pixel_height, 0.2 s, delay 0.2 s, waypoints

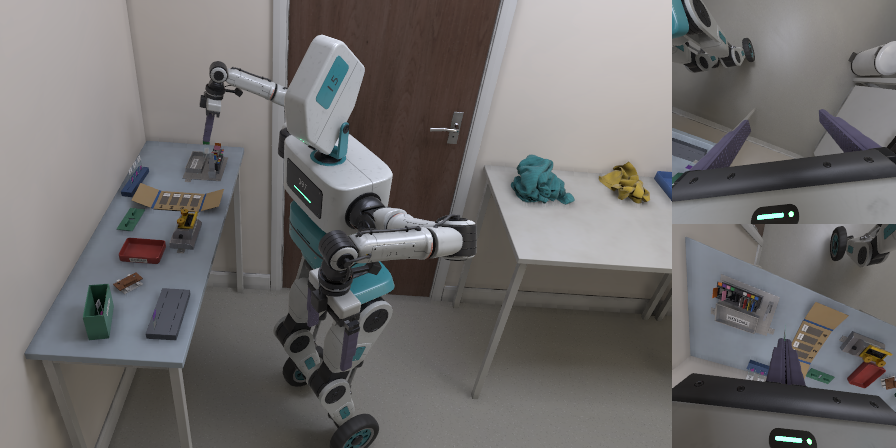R -402 1051 1883, -21 98 -5, 21 -1 -98, 0. L 56 949 836, 0 100 0, 52 0 -85, 128. Base. Camera 1262, 4 60 80, 100 -7 0

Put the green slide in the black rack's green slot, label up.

R211125205501521500500 L328341313 B500500501
